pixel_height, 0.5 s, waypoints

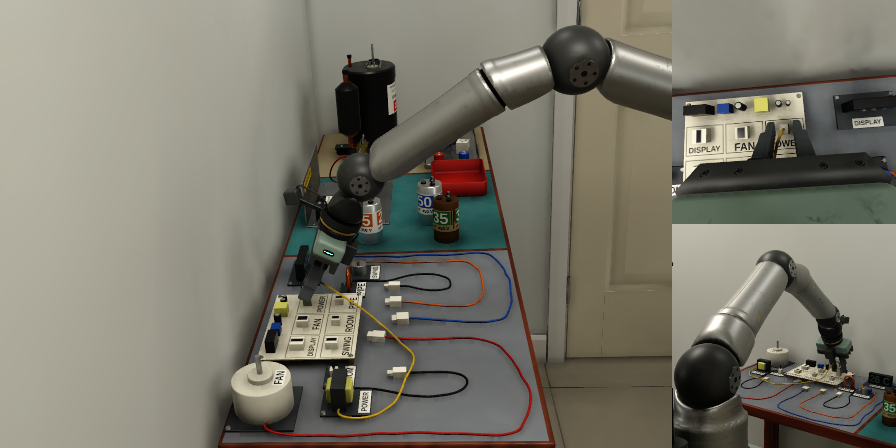R -102 656 1211, -46 88 5, 10 0 100, 25. Camera 700, -3 41 91, 100 8 0

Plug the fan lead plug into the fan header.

R342270097501504506505
